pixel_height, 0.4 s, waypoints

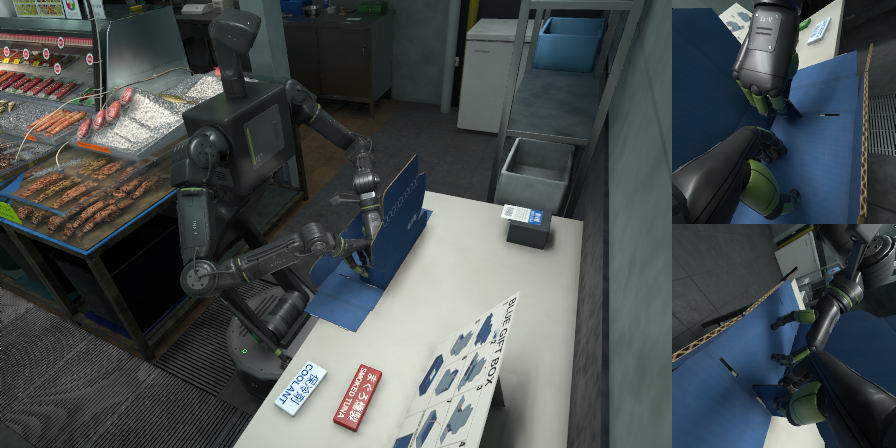R 28 822 857, 45 86 -24, 53 -4 85, 0, tips 15 39 124, 22 52 125, 4 52 125, -12 50 123, -28 50 109. L 53 853 965, 0 100 0, -25 1 97, 53, tips 14 -16 123, 21 -85 125, 4 -84 125, -13 -85 122, -27 -87 110. Base. Camera 870, -4 60 80, 100 7 0

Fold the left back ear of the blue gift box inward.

R367279012509509507500t504516494i499492497m500499500r501493497l501499499 L372255003502499500506t500506501i500502500m500500500r500500500l500500500 B500500500
